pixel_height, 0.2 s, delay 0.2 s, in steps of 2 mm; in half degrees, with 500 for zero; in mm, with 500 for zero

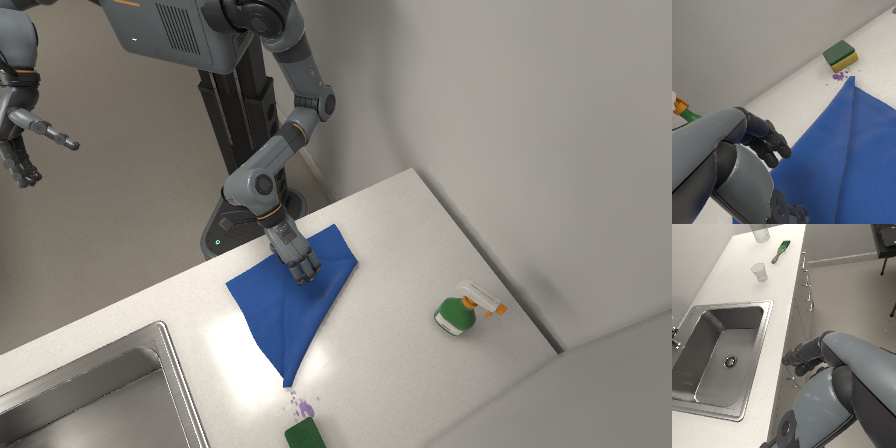R -517 627 465, 57 65 -51, -82 41 -40, 96, tips 17 -13 122, 29 106 124, 6 107 125, -18 107 121. L -76 891 366, 8 99 -12, -67 14 73, 52, tips 17 -12 123, 27 -81 125, 6 -81 124, -16 -81 121. Camera 1890, 2 88 48, 100 -3 0

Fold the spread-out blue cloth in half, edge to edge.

R047161632 L292247494510494507501t500500500i500500500m500500500r500500500
